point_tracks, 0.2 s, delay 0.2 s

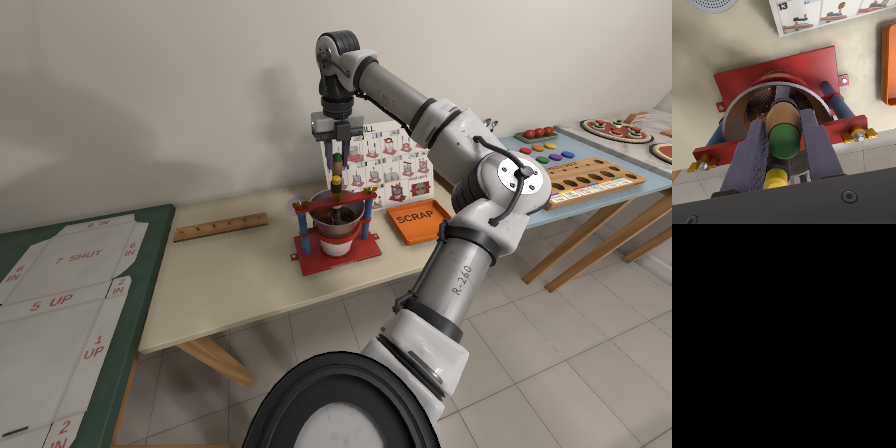R 3 -158 574, 0 69 72, 95 -22 21, 28. Camera 567, 0 -70 -71
0: (336.4, 112.3, 0.488)
1: (327.1, 163.0, 0.569)
2: (345.0, 160.0, 0.579)

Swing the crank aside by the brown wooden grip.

0: (326.9, 112.8, 0.486)
1: (316.3, 164.0, 0.566)
2: (339.6, 160.1, 0.579)
